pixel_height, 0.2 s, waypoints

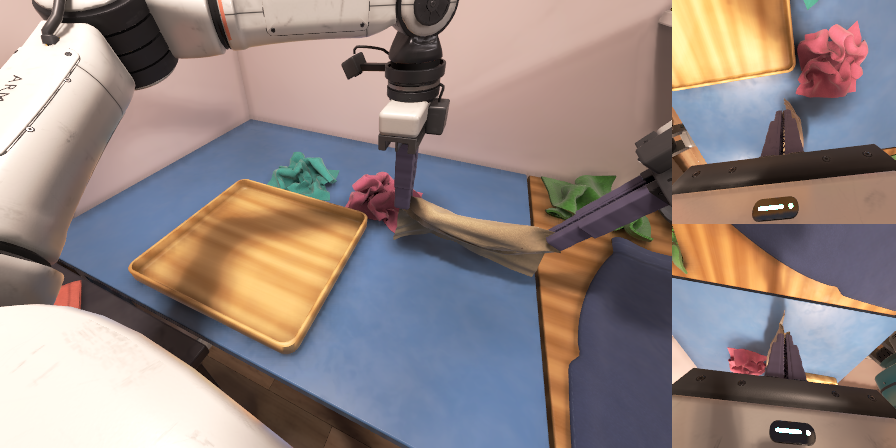R 315 275 277, -35 91 21, -42 5 -91, 3. L 112 278 372, 9 100 0, 42 -4 91, 3. Base. Head 32 42. Camera 398, 0 67 74, 100 0 0

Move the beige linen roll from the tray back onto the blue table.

R561245108500500500497 L406206104500500499497 B500500500 E501500
